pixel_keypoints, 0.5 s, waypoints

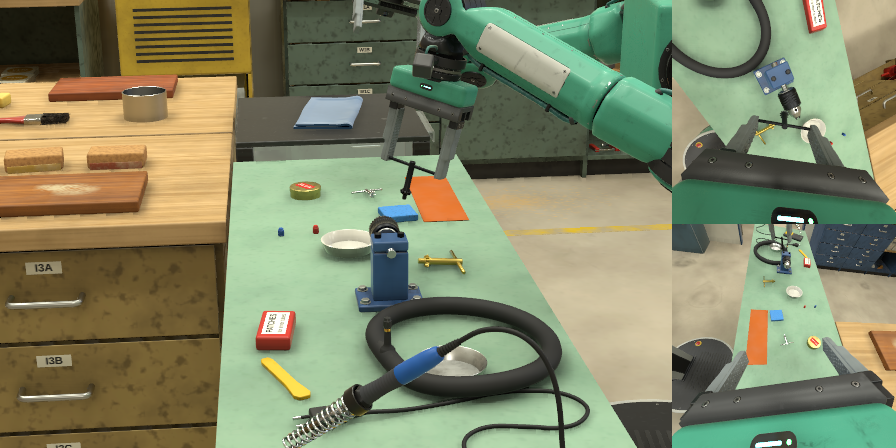R 98 -348 2040, -7 85 -52, -96 -20 -21, 110. L 108 -87 1541, -22 93 30, -84 -33 42, 73. Camera 1468, -2 -94 -34

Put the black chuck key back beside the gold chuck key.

R555145500586227500518202500 L660368506599457510631500495
